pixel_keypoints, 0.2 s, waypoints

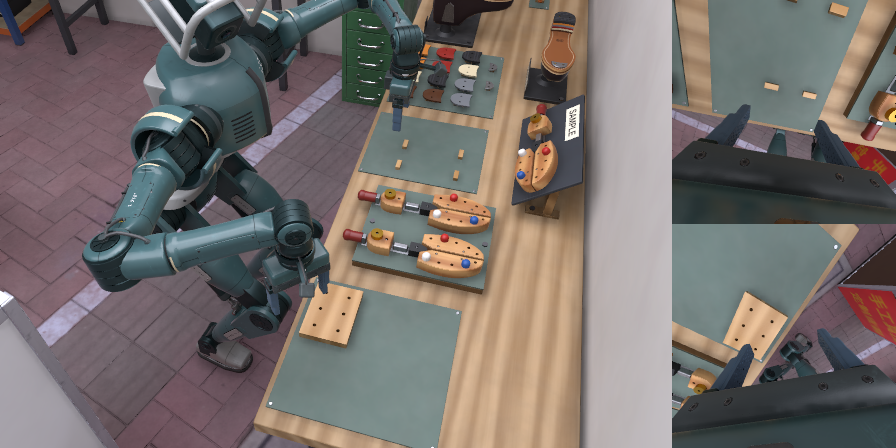R -69 137 1128, 1 67 74, -88 36 -32, 90. L 164 -277 1510, 1 67 74, -28 71 -65, 90. Base. Camera 1058, -1 -67 -74

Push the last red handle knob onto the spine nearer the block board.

R459547500488590500436624500 L574259515566339515575301514 B500500500
